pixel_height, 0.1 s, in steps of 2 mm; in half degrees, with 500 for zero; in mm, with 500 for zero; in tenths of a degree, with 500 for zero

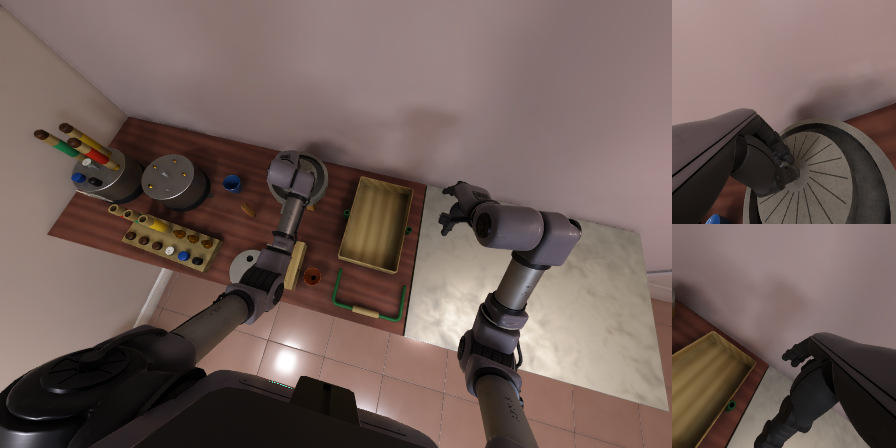R 295 553 218, 0 100 0, 26 0 97, 96, tips 15 -12 123, 26 105 124, 5 106 125, -16 106 122, -40 102 103. L -148 745 457, 1 100 9, 9 8 -99, 5, tips 15 -35 124, 21 -53 126, 5 -58 125, -11 -49 122, -29 -50 110. Base. Camera 1723, 0 95 31, 100 0 0

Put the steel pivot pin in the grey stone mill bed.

R446211585 L296171488499500500495t502494498i500504499m500504499r500499500 B500500500
